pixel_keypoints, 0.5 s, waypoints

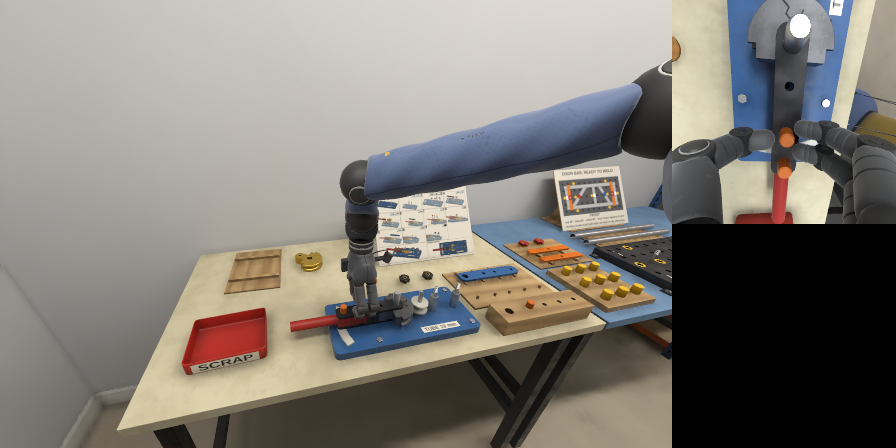R 63 224 681, 1 92 39, 21 38 -90, 21, tips 0 -22 158, 15 21 160, -15 21 160. Base. Camera 585, 0 -90 -44

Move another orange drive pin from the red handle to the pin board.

R523566501521617492523627510t500504500i500490500m500490500 B500500500
